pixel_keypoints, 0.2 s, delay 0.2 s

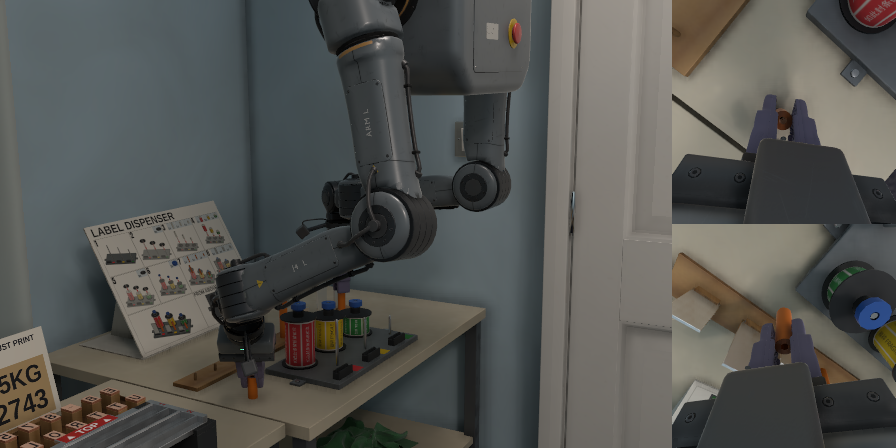R 12 142 1833, 1 98 19, 32 18 -93, 17. L -151 278 1448, 3 76 65, 100 -1 -3, 17. Base. Camera 1347, -2 -98 -18

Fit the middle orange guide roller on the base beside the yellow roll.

R511485457510564453514567462 L409661500421727500411727500 B500500500
